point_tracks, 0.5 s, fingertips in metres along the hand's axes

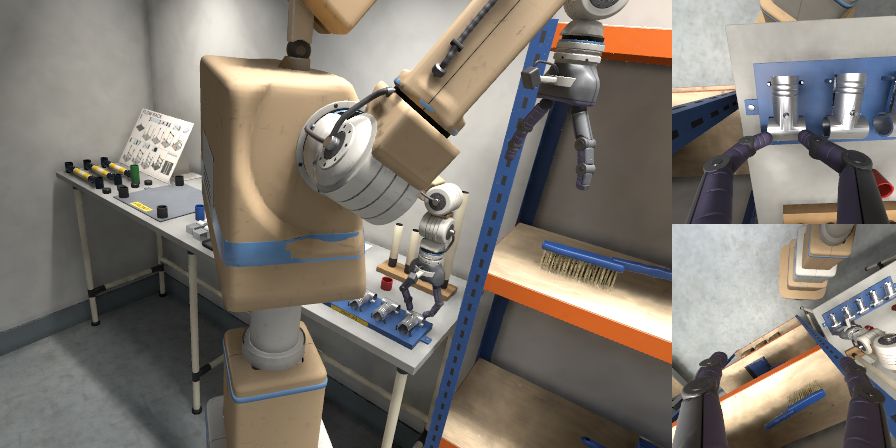R 322 -91 656, -11 91 39, -34 -40 85, 126, tips 0 -74 146, 0 74 147. L 215 223 1102, -11 91 39, -79 -32 52, 29, tips 0 24 145, 0 -21 145. Base. Camera 670, 10 -92 -39
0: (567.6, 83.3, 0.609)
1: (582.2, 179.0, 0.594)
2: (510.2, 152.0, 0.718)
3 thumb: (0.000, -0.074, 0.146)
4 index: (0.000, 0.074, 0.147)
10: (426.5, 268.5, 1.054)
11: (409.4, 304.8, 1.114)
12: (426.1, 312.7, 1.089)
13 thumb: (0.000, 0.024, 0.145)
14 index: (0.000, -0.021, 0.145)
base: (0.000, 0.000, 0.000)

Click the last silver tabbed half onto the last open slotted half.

0: (567.9, 83.2, 0.610)
1: (582.4, 178.7, 0.595)
2: (510.5, 151.8, 0.719)
10: (426.4, 267.4, 1.054)
11: (406.1, 302.3, 1.119)
12: (429.4, 313.3, 1.083)
13 thumb: (0.000, 0.034, 0.146)
14 index: (0.000, -0.033, 0.147)
